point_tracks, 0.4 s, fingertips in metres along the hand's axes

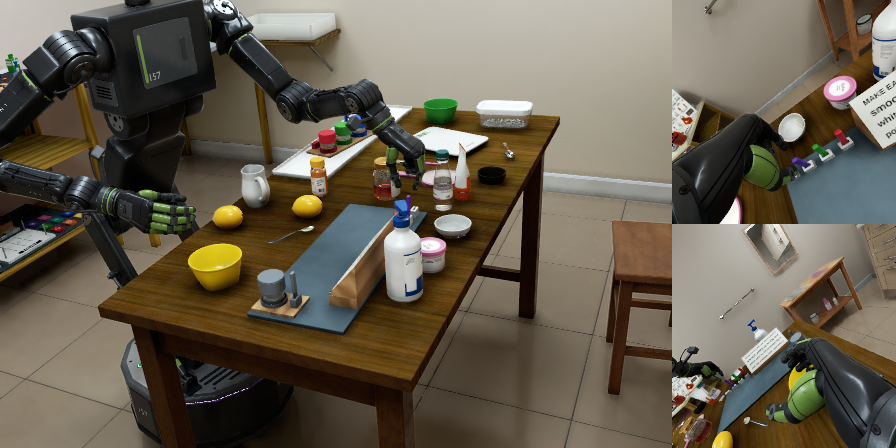R -324 -40 1484, 90 -2 43, 41 39 -83, 66, tips 15 6 124, 21 87 125, 4 87 125, -12 87 122, -27 88 110. L 164 -93 1597, 8 89 46, -90 -13 41, 14, tips 15 -26 124, 15 -67 126, 6 -43 74, -10 -40 66, -22 -39 60. Base. Camera 1514, -9 -89 -45
0: (126.1, 204.6, 1.432)
1: (179.4, 197.2, 1.520)
2: (188.5, 211.8, 1.448)
3 thumb: (0.015, 0.006, 0.124)
4 index: (0.021, 0.087, 0.125)
5 middle: (0.004, 0.087, 0.125)
6 ring: (-0.012, 0.087, 0.122)
7 little: (-0.027, 0.088, 0.110)
10: (404.2, 133.4, 1.543)
11: (399.0, 181.8, 1.604)
12: (412.9, 183.3, 1.590)
13 thumb: (0.015, -0.026, 0.124)
14 index: (0.015, -0.067, 0.126)
15 middle: (0.006, -0.043, 0.074)
16 ring: (-0.010, -0.040, 0.066)
17 little: (-0.022, -0.039, 0.060)
base: (0.000, 0.000, 0.000)

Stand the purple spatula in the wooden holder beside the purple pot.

0: (126.3, 204.7, 1.432)
1: (179.6, 197.2, 1.520)
2: (188.7, 211.9, 1.448)
3 thumb: (0.015, 0.007, 0.124)
5 middle: (0.004, 0.088, 0.125)
6 ring: (-0.012, 0.088, 0.122)
7 little: (-0.027, 0.089, 0.110)
10: (405.6, 141.3, 1.554)
11: (400.5, 189.1, 1.615)
12: (414.0, 190.6, 1.602)
13 thumb: (0.015, -0.027, 0.124)
17 little: (-0.021, -0.039, 0.060)
base: (0.000, 0.000, 0.001)
